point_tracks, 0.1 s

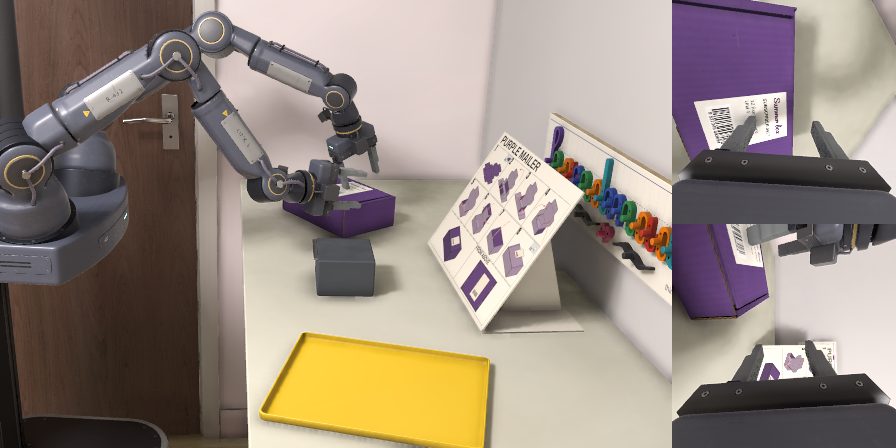R 46 -75 1741, 82 1 57, 19 -95 -25, 59. L 59 -116 1937, 23 82 53, 81 -46 37, 79. Base. Camera 1518, 4 -94 -35
0: (310.0, 186.3, 1.672)
1: (352.8, 205.7, 1.751)
2: (359.9, 170.5, 1.731)
10: (348.5, 131.1, 1.873)
11: (375.5, 165.8, 1.955)
12: (342.8, 183.9, 1.918)
base: (0.000, 0.000, 0.000)

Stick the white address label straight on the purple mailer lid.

0: (310.3, 186.4, 1.672)
1: (353.1, 205.9, 1.751)
2: (360.2, 170.7, 1.731)
10: (346.2, 130.1, 1.867)
11: (373.5, 164.8, 1.949)
12: (340.5, 183.2, 1.912)
